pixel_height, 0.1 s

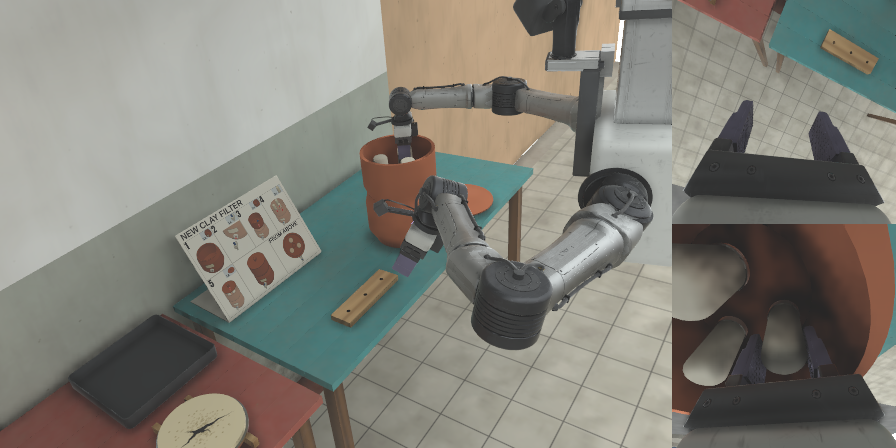R 116 801 1748, 0 100 0, 10 0 99, 47. L 55 708 1012, -44 88 18, 39 0 92, 70. Base. Camera 1086, -7 51 86, 99 14 0

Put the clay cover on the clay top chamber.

R404151285500563500497 L407256379 B500500500
